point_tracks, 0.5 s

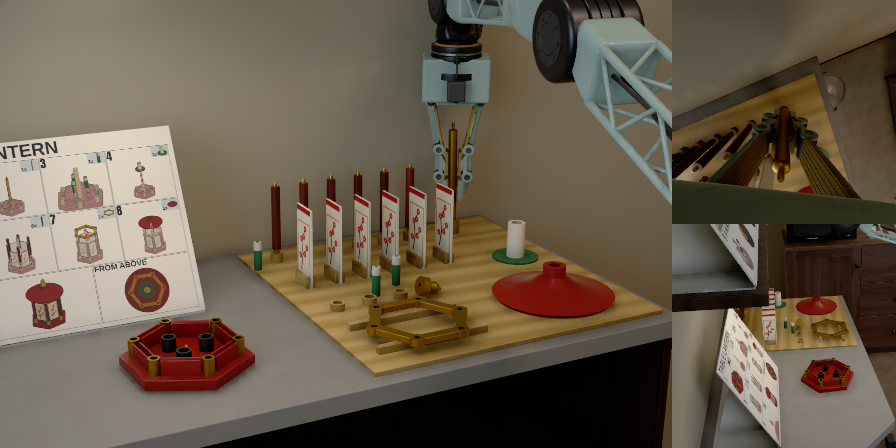R 213 -68 2048, 0 95 31, 100 2 -7, 15. Camera 675, 0 -95 -31
0: (453.3, 121.5, 2.010)
1: (441.8, 185.5, 2.049)
2: (460.9, 185.9, 2.047)

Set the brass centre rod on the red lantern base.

0: (453.8, 108.3, 2.001)
1: (446.4, 173.0, 2.039)
2: (457.4, 173.1, 2.037)
